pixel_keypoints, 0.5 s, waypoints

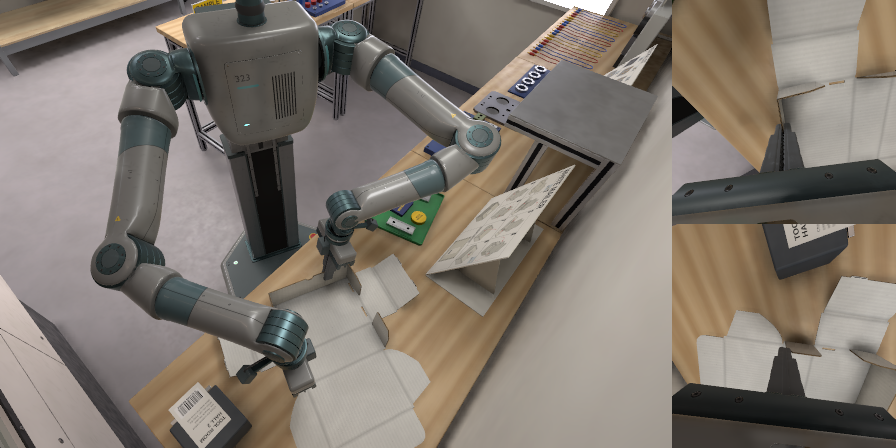R -80 342 825, 3 60 80, -42 -72 56, 0. L -24 138 1020, -17 66 74, 42 72 -55, 3. Base. Camera 954, 4 -61 -79

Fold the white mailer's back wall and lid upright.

R461725549469755540465739544 L497537509491579512489572507 B500500500
